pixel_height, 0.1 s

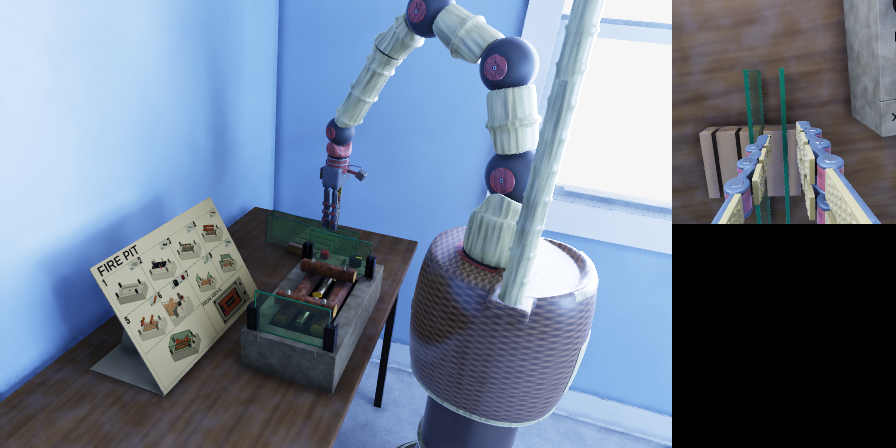R 40 644 1396, 0 100 1, -43 0 -90, 26. Base. Camera 793, 3 43 90, 100 -8 0

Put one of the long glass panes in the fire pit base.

R321217146499500501500
